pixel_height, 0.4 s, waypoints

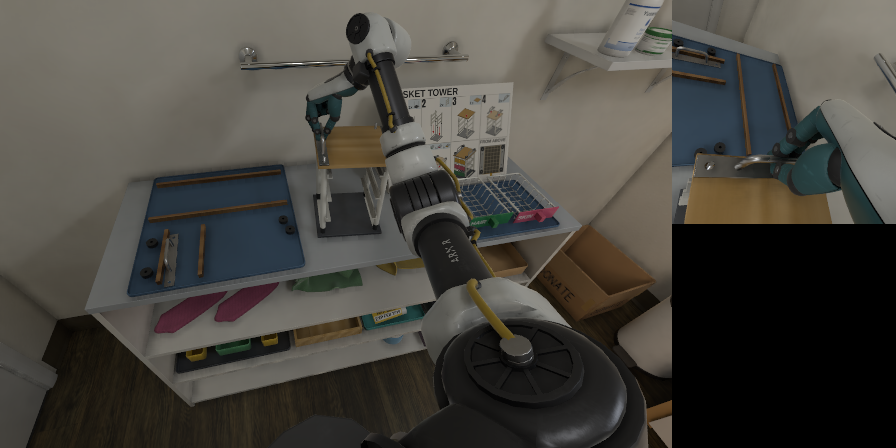R -18 364 637, -8 99 -6, -95 -5 31, 0, tips 15 41 124, 24 49 125, 6 50 124, -10 43 56, -22 42 51. Base. Head -43 43. Camera 627, 3 72 70, 100 -4 0

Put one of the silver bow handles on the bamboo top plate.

R320133263500500500509t500489500i501513501m500511500r500499502l500499502 B500500500 E501499
